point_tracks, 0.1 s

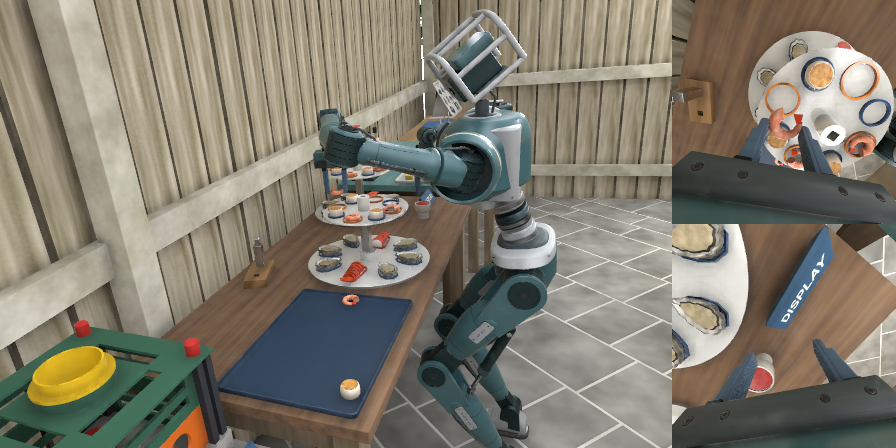R 358 -136 1923, 9 94 34, 92 -21 34, 78. L 2 -105 1497, 10 93 34, 99 -5 -14, 42. Base. Camera 1446, -10 -93 -35
0: (426.3, 157.7, 1.883)
1: (416.3, 190.4, 1.907)
2: (437.9, 185.7, 1.940)
10: (331.5, 149.1, 1.455)
11: (345.7, 187.6, 1.492)
12: (325.5, 188.9, 1.501)
base: (0.000, 0.000, 0.000)

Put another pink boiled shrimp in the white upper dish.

0: (426.4, 157.7, 1.883)
1: (416.3, 190.4, 1.907)
2: (437.9, 185.7, 1.940)
10: (330.3, 154.0, 1.478)
11: (343.8, 191.8, 1.516)
12: (324.7, 193.0, 1.524)
